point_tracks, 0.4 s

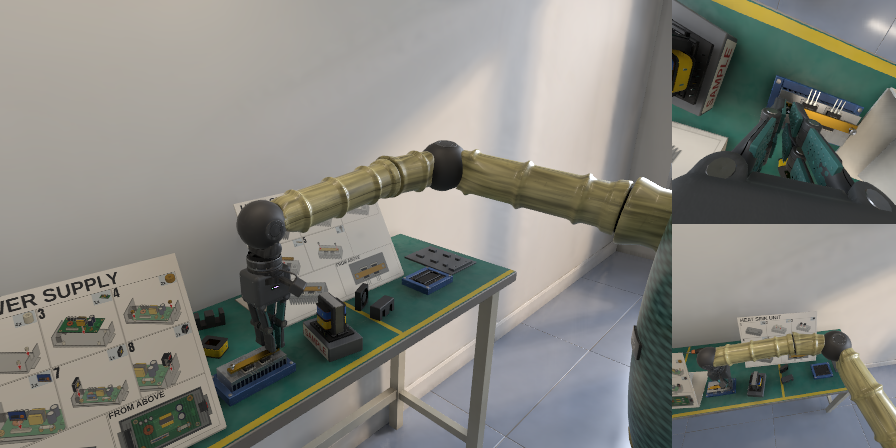R -128 218 885, 1 94 33, -71 24 -66, 8. Base. Camera 566, -2 -94 -33
0: (264.8, 280.1, 0.844)
1: (274.6, 333.2, 0.894)
2: (262.9, 339.1, 0.875)
base: (0.000, 0.000, 0.000)

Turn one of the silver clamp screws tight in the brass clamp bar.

0: (270.2, 279.4, 0.847)
1: (279.5, 335.1, 0.887)
2: (269.2, 335.1, 0.888)
base: (0.000, 0.000, 0.001)
